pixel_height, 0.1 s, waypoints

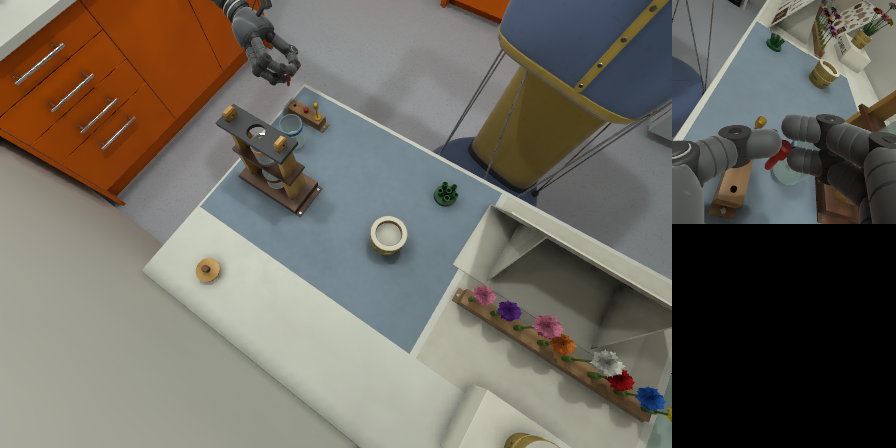R -140 629 611, 63 44 -64, -46 -46 -76, 2, tips 0 -14 159, 15 7 159, -15 14 160. Base. Camera 782, -4 94 33, 100 4 0

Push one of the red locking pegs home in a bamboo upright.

R287065216512507522498t500503498i500499500m500497499 B500500499
